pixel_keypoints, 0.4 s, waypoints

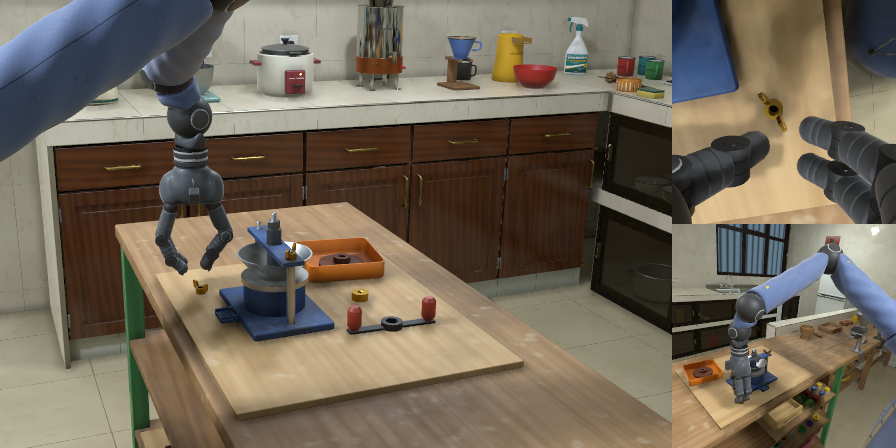R -258 65 1576, -2 95 30, -99 2 -15, 21, tips 0 -22 176, 15 21 178, -15 21 178. Base. Camera 616, 2 -95 -30

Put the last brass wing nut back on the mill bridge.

R357479508366572506352572509t500507500i500490500m500492500 B500500500
